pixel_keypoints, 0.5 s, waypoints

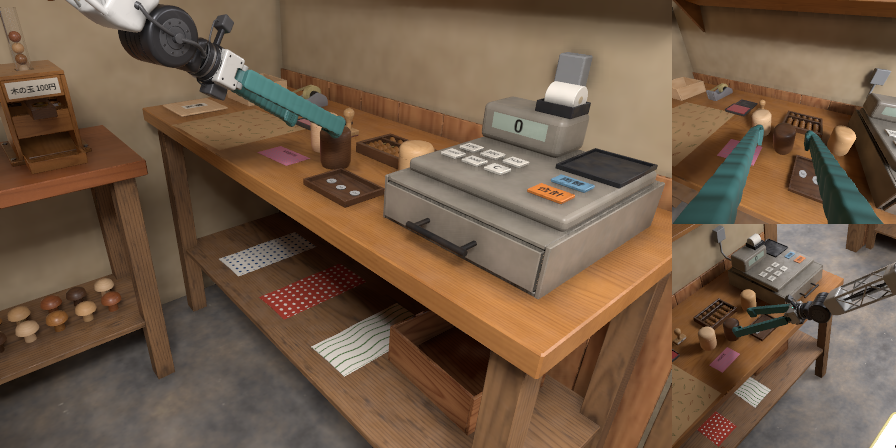R -54 -233 1097, 54 15 83, 78 30 -55, 108. Camera 1282, 0 -88 -47

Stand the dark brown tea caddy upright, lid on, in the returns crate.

R463339559474355552515371556
